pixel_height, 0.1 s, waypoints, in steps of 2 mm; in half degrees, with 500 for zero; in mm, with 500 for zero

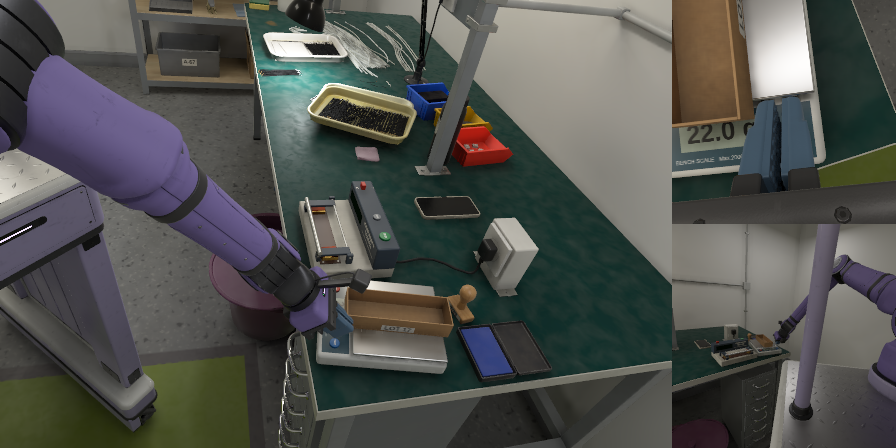R 89 616 444, 66 75 0, 1 -1 -100, 3. Camera 1453, 9 66 75, 99 -13 0

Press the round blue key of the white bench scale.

R338317430501500500537
